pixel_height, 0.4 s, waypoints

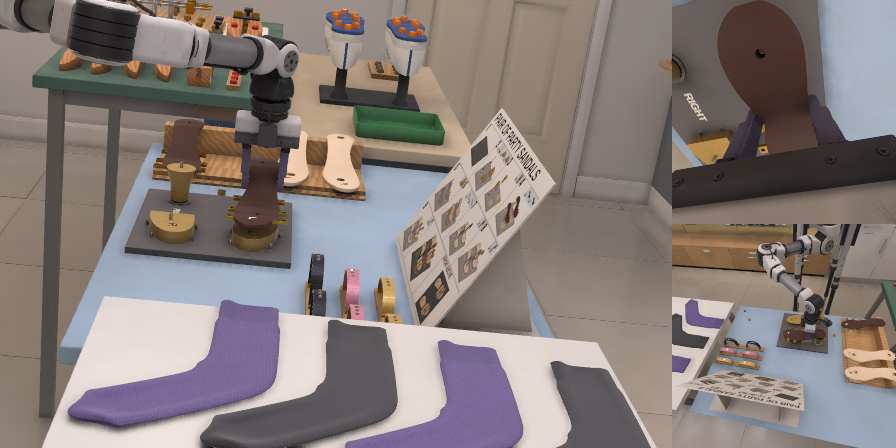R -58 601 1833, 0 100 0, 100 0 4, 51. Base. Camera 687, 4 34 94, 99 -12 0

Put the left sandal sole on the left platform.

R261183083500500499487
